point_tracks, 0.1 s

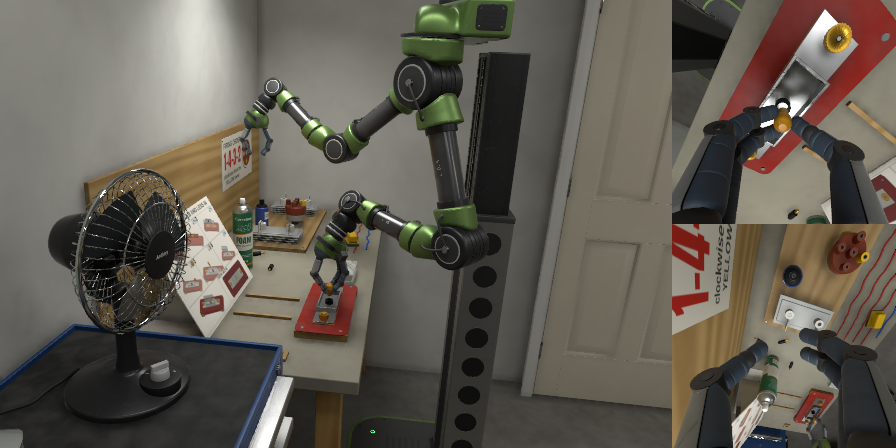R -297 -273 2005, -4 96 28, 96 -4 27, 34, tips 0 -26 145, 12 25 147, -12 25 146. L -20 173 1507, -4 95 30, -92 8 -39, 10, tips 0 15 145, 12 -14 146, -12 -10 146. Base. Camera 700, 4 -95 -30
0: (255.6, 117.6, 1.971)
1: (248.4, 150.2, 1.998)
2: (263.0, 150.1, 2.012)
3: (0.000, -0.026, 0.145)
4: (0.012, 0.025, 0.147)
5: (-0.012, 0.025, 0.146)
10: (329.5, 244.2, 1.471)
11: (323.0, 285.0, 1.501)
12: (332.7, 283.7, 1.512)
13: (0.000, 0.015, 0.145)
14: (0.012, -0.014, 0.146)
15: (-0.012, -0.010, 0.146)
base: (0.000, 0.000, 0.000)

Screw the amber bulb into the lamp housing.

0: (255.6, 117.7, 1.971)
1: (248.3, 150.2, 1.998)
2: (263.0, 150.1, 2.012)
3: (0.000, -0.027, 0.145)
10: (329.4, 245.8, 1.474)
11: (324.6, 286.5, 1.505)
12: (331.1, 285.6, 1.512)
13: (0.000, 0.009, 0.144)
14: (0.012, -0.007, 0.144)
15: (-0.012, -0.007, 0.145)
